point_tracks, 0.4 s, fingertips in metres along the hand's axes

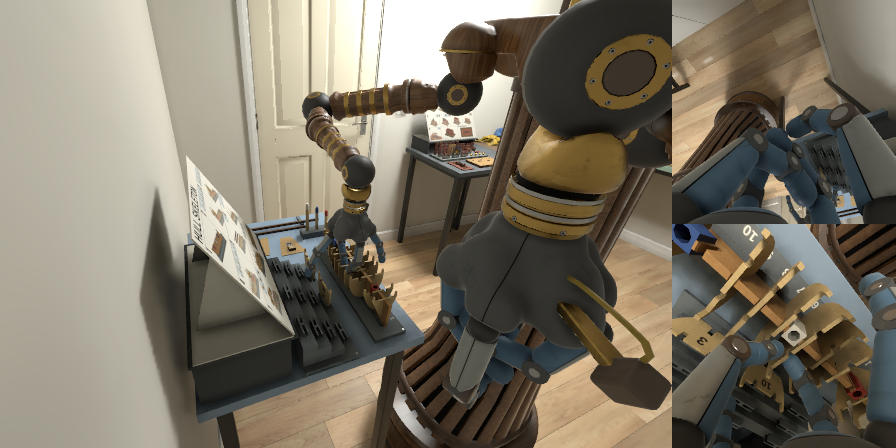R 32 119 925, -8 88 47, 39 46 -80, 6, tips 0 -13 178, 116 0 176, 0 12 176, -117 0 176. L 150 154 329, -3 87 49, -73 31 -61, 5, tips 0 17 166, -25 0 113, -1 -7 177, 15 0 151. Base. Camera 645, 4 -87 -49
0: (350.5, 228.0, 0.869)
1: (344.2, 261.7, 0.936)
2: (347.9, 266.8, 0.915)
3 thumb: (0.000, -0.013, 0.178)
4 index: (0.116, 0.000, 0.176)
5 middle: (0.000, 0.012, 0.176)
6 ring: (-0.117, 0.000, 0.176)
10: (516.9, 281.3, 0.270)
11: (475.4, 380.4, 0.321)
12: (486.4, 365.8, 0.336)
13 thumb: (0.000, 0.017, 0.166)
14 index: (-0.025, 0.000, 0.113)
15 middle: (-0.001, -0.007, 0.177)
16 ring: (0.015, 0.000, 0.151)
base: (0.000, 0.000, 0.000)

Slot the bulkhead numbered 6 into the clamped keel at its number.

0: (350.5, 221.3, 0.857)
1: (344.0, 255.3, 0.926)
2: (348.0, 261.4, 0.901)
3 thumb: (0.000, -0.013, 0.177)
4 index: (0.122, 0.000, 0.173)
5 middle: (0.000, 0.016, 0.178)
6 ring: (-0.123, 0.000, 0.174)
10: (517.0, 281.4, 0.270)
11: (475.9, 380.2, 0.321)
12: (486.2, 366.5, 0.336)
13 thumb: (0.000, 0.016, 0.165)
14 index: (-0.026, 0.000, 0.113)
15 middle: (0.000, -0.008, 0.177)
16 ring: (0.018, 0.000, 0.149)
